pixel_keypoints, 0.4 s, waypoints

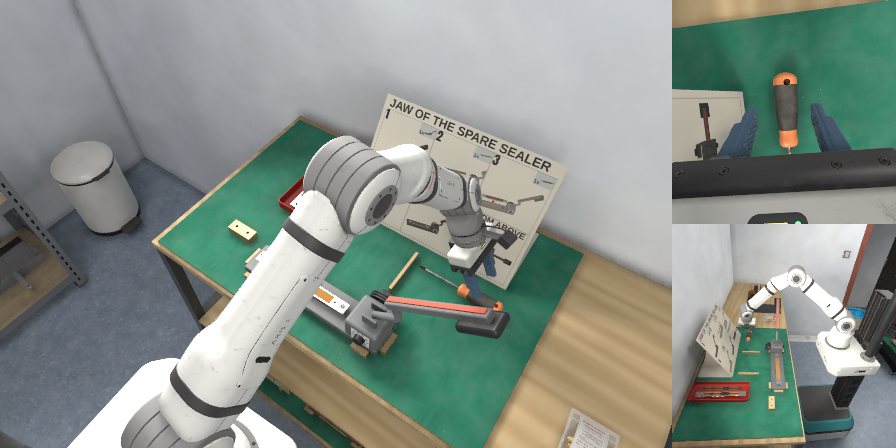R 307 120 1032, 36 77 53, -62 62 -48, 56. Base. Camera 978, -3 -62 -78

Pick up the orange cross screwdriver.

R632525505653570504636607504
